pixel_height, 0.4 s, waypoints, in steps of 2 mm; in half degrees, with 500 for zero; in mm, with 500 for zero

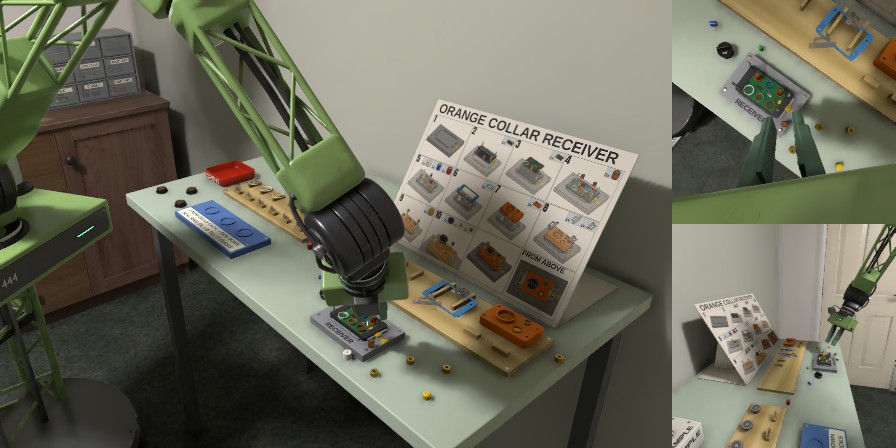R 48 523 714, 13 87 48, 99 -13 -4, 22. Camera 1410, -1 46 89, 100 1 0

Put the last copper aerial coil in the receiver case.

R371319441455487507500
